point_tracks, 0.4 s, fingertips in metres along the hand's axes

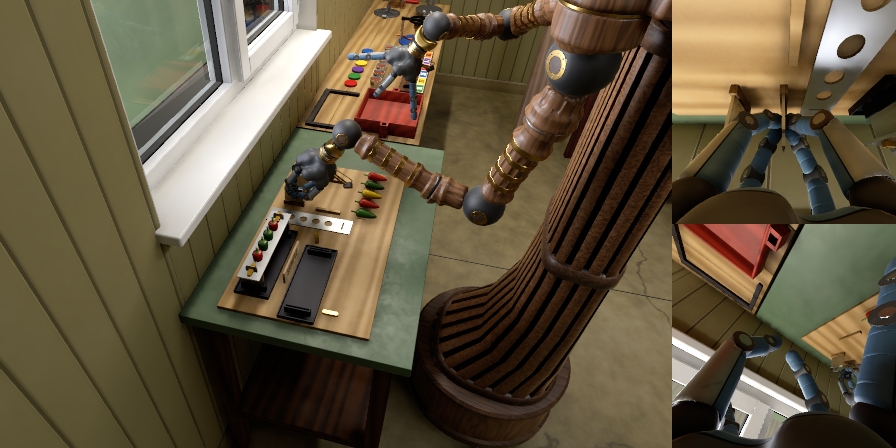R 150 -454 1589, -54 48 70, -40 59 -71, 16, tips 0 -18 179, 146 0 157, 0 18 179, -146 0 157. L -130 -104 1469, -57 51 65, 39 86 -34, 5, tips 0 12 178, 12 -1 178, 1 -12 178, -12 1 177. Camera 981, 2 -74 -67
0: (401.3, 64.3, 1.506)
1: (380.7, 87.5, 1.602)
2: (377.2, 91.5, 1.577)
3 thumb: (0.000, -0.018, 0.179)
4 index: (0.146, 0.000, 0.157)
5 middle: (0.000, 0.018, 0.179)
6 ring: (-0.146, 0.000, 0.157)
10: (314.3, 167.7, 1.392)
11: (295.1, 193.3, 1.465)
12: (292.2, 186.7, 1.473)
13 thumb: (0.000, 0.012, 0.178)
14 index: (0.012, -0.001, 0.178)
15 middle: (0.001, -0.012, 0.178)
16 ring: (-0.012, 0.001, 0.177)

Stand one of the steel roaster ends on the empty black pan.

0: (401.4, 64.3, 1.505)
1: (380.8, 87.4, 1.602)
2: (377.3, 91.5, 1.576)
10: (314.5, 163.8, 1.383)
11: (294.8, 189.1, 1.457)
12: (292.6, 183.8, 1.464)
13 thumb: (0.000, -0.002, 0.169)
14 index: (-0.008, 0.000, 0.165)
15 middle: (0.000, 0.007, 0.165)
16 ring: (0.007, -0.001, 0.166)
